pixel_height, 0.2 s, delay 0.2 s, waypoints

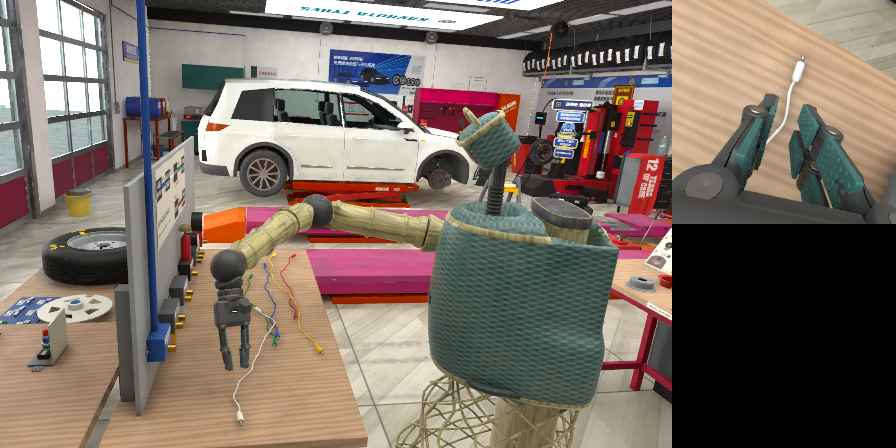R -204 632 1030, 18 89 -43, -92 0 -38, 24. Base. Camera 725, 2 26 97, 100 -6 0

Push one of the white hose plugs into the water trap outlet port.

R236364088500500500500 B500500500
